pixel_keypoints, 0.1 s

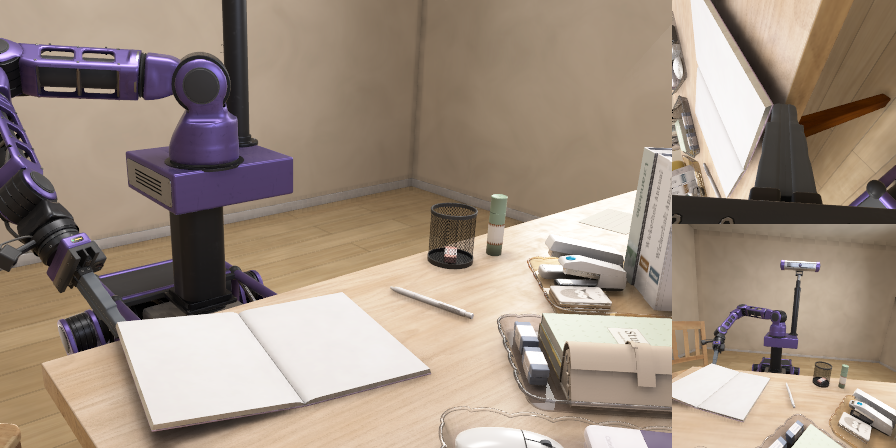R -298 141 904, 63 74 -23, -52 63 58, 0. Camera 1193, 2 -95 -32

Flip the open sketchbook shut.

R240525487290617486285628486
